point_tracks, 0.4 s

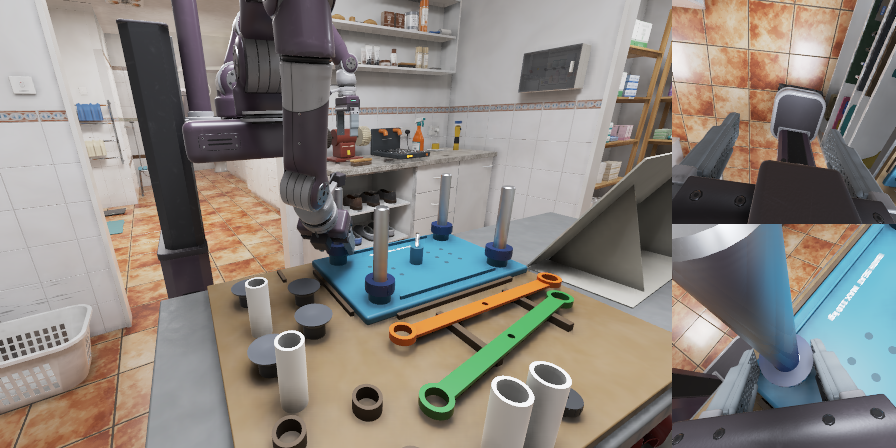R 1 47 693, 23 47 86, 95 7 -29, 57. L 40 -335 1148, 2 95 32, 43 28 -86, 94. Base. Camera 1192, -2 -95 -32
0: (321.0, 218.4, 0.590)
1: (319.0, 242.8, 0.704)
2: (352.2, 246.1, 0.681)
10: (345.8, 96.2, 1.110)
11: (353.5, 132.0, 1.100)
12: (339.2, 131.0, 1.197)
base: (0.000, 0.000, 0.000)

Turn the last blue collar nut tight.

0: (324.2, 219.6, 0.581)
1: (321.8, 244.1, 0.694)
2: (355.1, 247.6, 0.672)
10: (345.0, 95.9, 1.109)
11: (352.8, 131.8, 1.099)
12: (338.5, 130.8, 1.197)
base: (0.000, 0.000, -0.001)
